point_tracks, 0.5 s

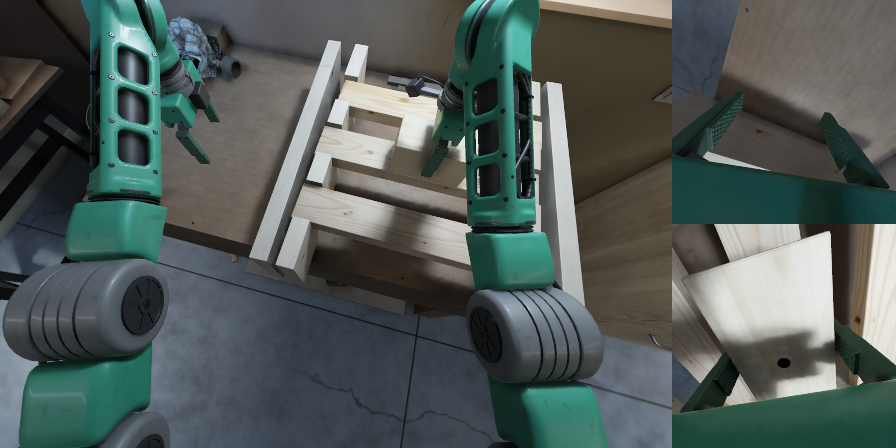R 209 -159 565, 0 37 93, 28 -89 36, 101. L -282 -192 571, 0 37 93, 1 -93 37, 104. Base. Camera 630, 0 -37 -93
0: (454.2, 107.1, 0.453)
1: (426.5, 172.9, 0.543)
2: (434.5, 129.3, 0.586)
10: (176.4, 90.0, 0.459)
11: (212.5, 114.4, 0.593)
12: (201.5, 159.5, 0.548)
base: (0.000, 0.000, 0.000)

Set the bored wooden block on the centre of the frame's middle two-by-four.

0: (461.5, 94.2, 0.428)
1: (430.9, 166.2, 0.517)
2: (439.3, 119.8, 0.561)
10: (176.4, 89.8, 0.459)
11: (212.5, 114.3, 0.593)
12: (201.5, 159.4, 0.547)
